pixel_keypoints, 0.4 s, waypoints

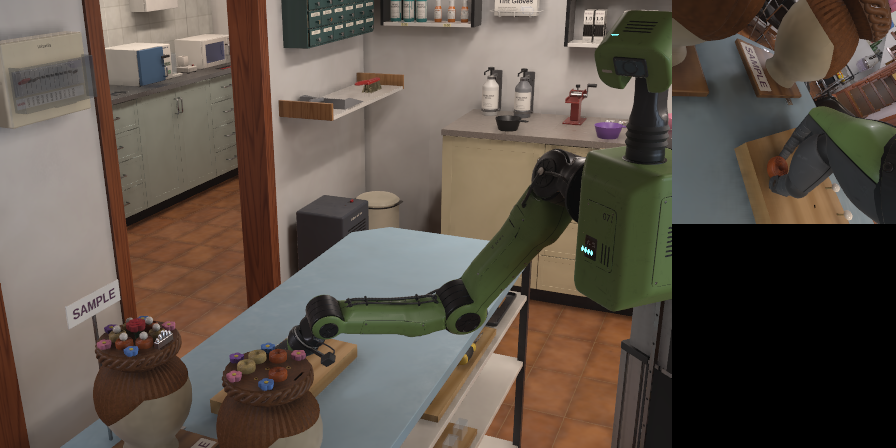R -124 358 1657, 0 83 56, -99 7 -10, 15, tips 15 23 125, 15 64 126, 6 43 74, -10 40 66. Base. Camera 1734, -3 -94 -33

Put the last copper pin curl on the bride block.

R435671491443735491433737492t501514497i502487497m500500495r500500495 B500500500
